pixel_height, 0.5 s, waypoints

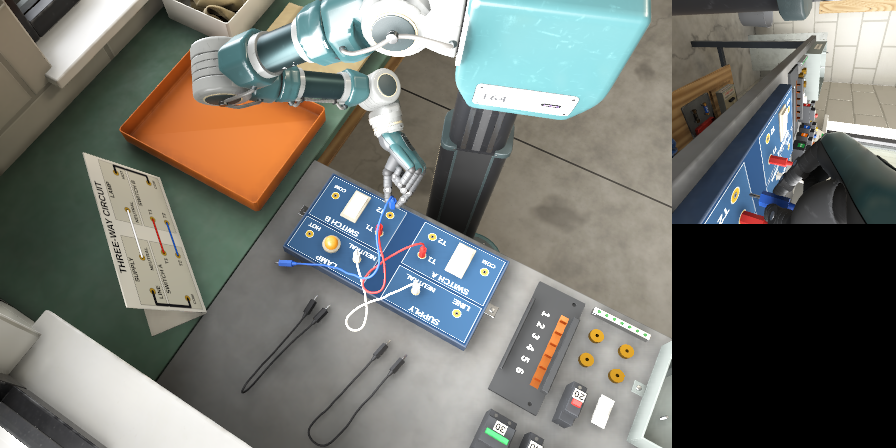R 72 1029 542, -34 64 -69, 90 -1 -45, 1, tips 18 35 124, 17 57 126, 7 45 62, -10 43 55, -22 42 50. Base. Camera 1113, -4 90 43, 100 5 0

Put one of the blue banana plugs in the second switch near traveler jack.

R394201079500500500499t500515495i502484494m500500500r500500500l501500500 B500500500
